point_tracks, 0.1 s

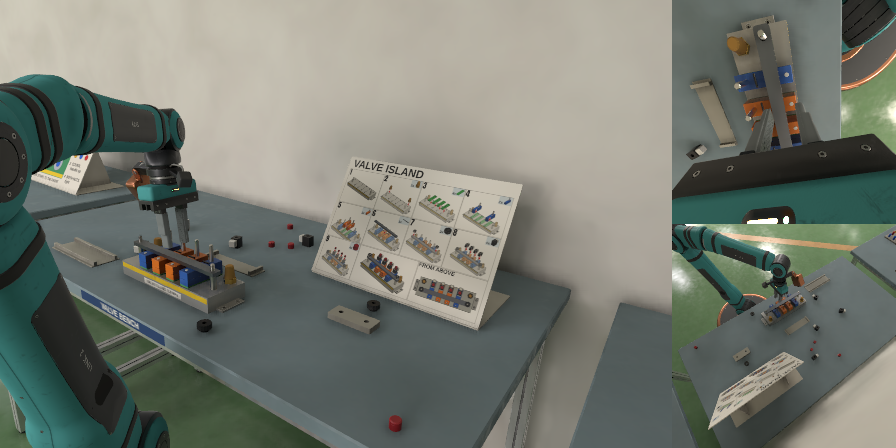R -335 32 988, 7 97 24, -55 24 -80, 31. Camera 469, 4 -95 -31
0: (165.9, 181.7, 0.959)
1: (184.6, 235.3, 1.009)
2: (164.3, 241.7, 0.968)

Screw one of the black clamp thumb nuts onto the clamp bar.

0: (168.0, 190.8, 0.898)
1: (183.3, 246.1, 0.956)
2: (166.2, 254.6, 0.910)
